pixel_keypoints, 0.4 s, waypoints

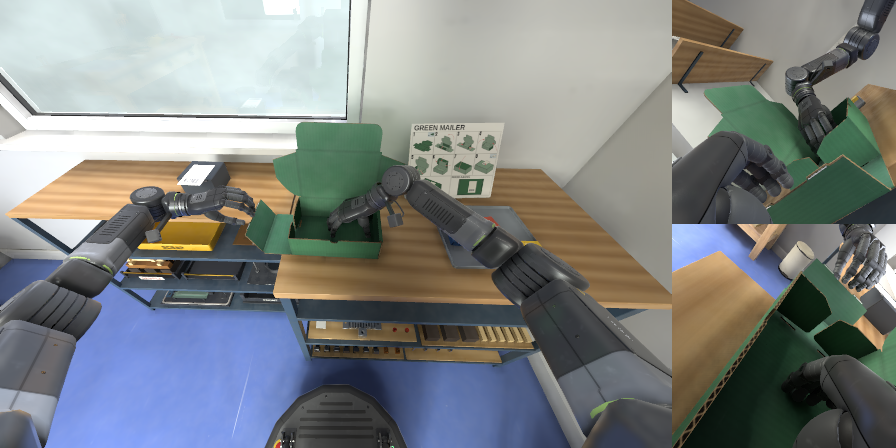R 41 28 660, -2 63 78, -100 -5 2, 88, tips 15 -7 125, 21 97 126, 4 95 125, -12 99 121, -28 99 105. L -255 -20 632, 68 37 64, -72 51 47, 35, tips 15 -22 124, 21 -72 125, 4 -73 125, -13 -73 122, -27 -75 109. Base. Head 0 42. Camera 519, 0 -68 -73

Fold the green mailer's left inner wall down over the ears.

R517477518529519514498517514t500507502i500498501m500502501r500500500l500500500 L390486578425517562437501552t500500500i500500500m500500500l500500500 B500500500 E502497
